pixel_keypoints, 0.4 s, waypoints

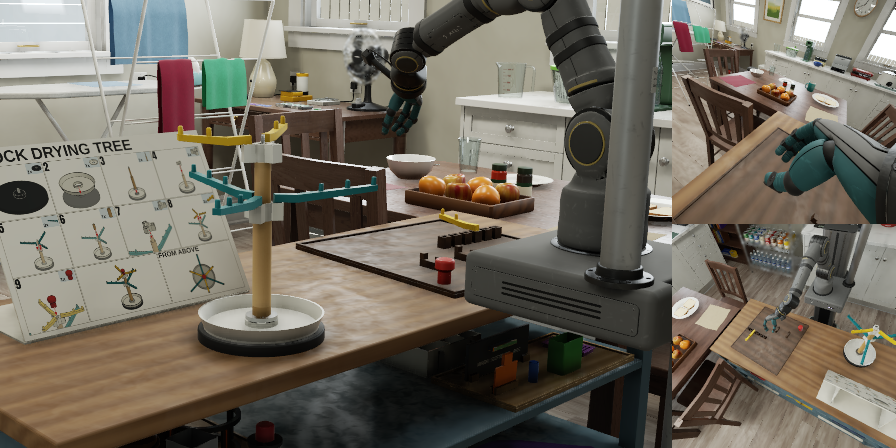R 108 -184 1983, -42 77 48, 63 -14 77, 25, tips 13 21 105, 18 58 105, 4 58 105. Base. Camera 495, 2 -98 -21

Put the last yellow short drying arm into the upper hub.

R619348549585421552601417551t500500500i500500500m500500500 B500500500
